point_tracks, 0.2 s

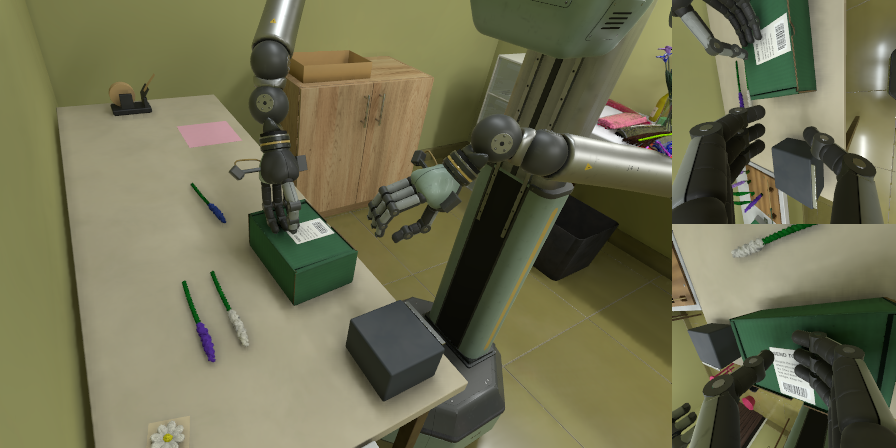R -96 0 818, 14 98 17, -46 -8 89, 22, tips 0 -21 145, 23 18 146, 0 19 146, -23 19 147. L 97 8 741, -69 63 36, 68 41 61, 44, tips 0 32 145, 23 -30 147, 0 -30 147, -23 -30 146. Base. Camera 602, 10 -80 -59
0: (277.6, 163.3, 0.798)
1: (291.1, 223.9, 0.799)
2: (283.8, 222.1, 0.836)
3: (0.000, -0.021, 0.145)
4: (0.023, 0.018, 0.146)
5: (0.000, 0.019, 0.146)
6: (-0.023, 0.019, 0.147)
10: (440.0, 183.7, 0.698)
11: (398.5, 234.0, 0.760)
12: (377.5, 220.0, 0.722)
13: (0.000, 0.032, 0.145)
14: (0.023, -0.030, 0.147)
15: (0.000, -0.030, 0.147)
16: (-0.023, -0.030, 0.146)
base: (0.000, 0.000, 0.000)

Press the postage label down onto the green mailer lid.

0: (277.8, 165.5, 0.801)
1: (291.2, 225.9, 0.802)
2: (283.9, 224.0, 0.840)
4: (0.023, 0.019, 0.147)
6: (-0.023, 0.019, 0.146)
10: (440.2, 183.6, 0.699)
11: (398.7, 233.8, 0.761)
12: (377.7, 219.8, 0.722)
14: (0.023, -0.030, 0.146)
